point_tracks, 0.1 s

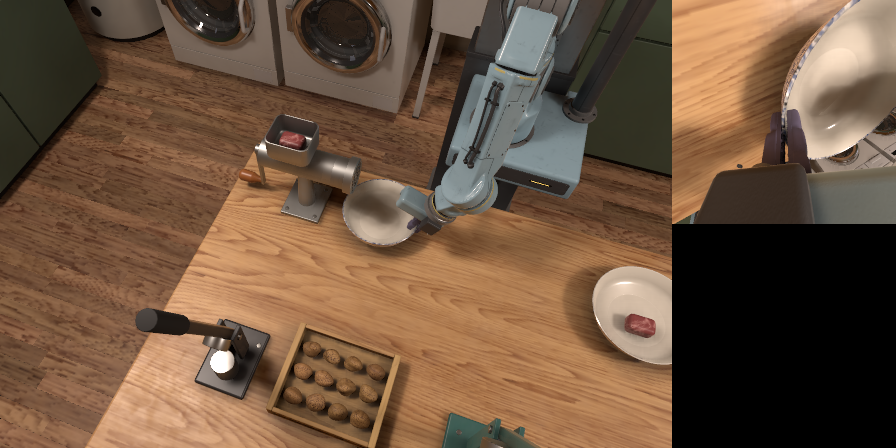R 171 5 1083, -37 37 85, -86 -49 -16, 4. Base. Camera 959, 0 -53 -85
0: (446.0, 202.9, 0.981)
1: (419.5, 228.1, 1.085)
2: (410.3, 222.7, 1.081)
base: (0.000, 0.000, 0.000)

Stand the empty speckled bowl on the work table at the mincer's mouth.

0: (446.0, 202.8, 0.981)
1: (424.0, 230.6, 1.087)
2: (405.8, 220.1, 1.079)
